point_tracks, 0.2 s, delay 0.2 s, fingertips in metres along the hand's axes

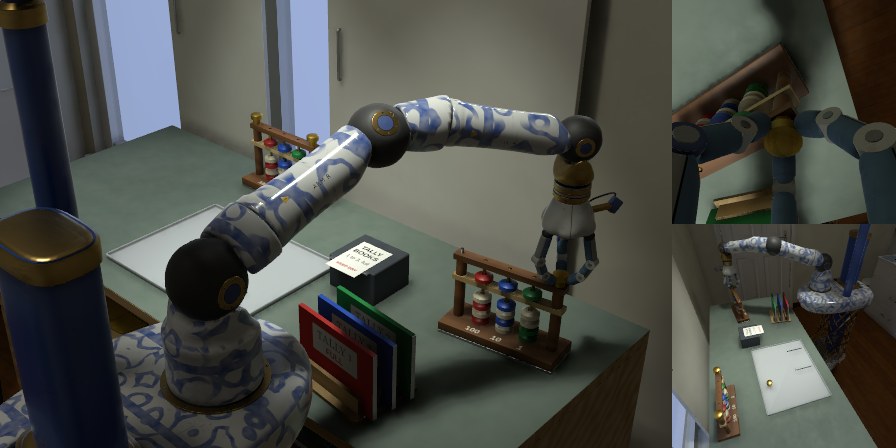R 384 85 1587, 2 87 49, -14 49 -86, 23, tips 0 -19 145, 16 8 145, -18 11 146. Base. Camera 1029, -1 -87 -49
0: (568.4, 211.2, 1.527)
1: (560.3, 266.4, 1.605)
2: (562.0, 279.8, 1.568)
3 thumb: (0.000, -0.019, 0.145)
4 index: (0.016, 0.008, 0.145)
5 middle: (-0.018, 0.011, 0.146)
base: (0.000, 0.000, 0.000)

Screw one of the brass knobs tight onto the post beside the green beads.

0: (568.8, 206.8, 1.523)
1: (560.6, 261.2, 1.604)
2: (562.4, 276.8, 1.561)
3 thumb: (0.000, -0.025, 0.145)
4 index: (0.021, 0.011, 0.145)
5 middle: (-0.022, 0.013, 0.146)
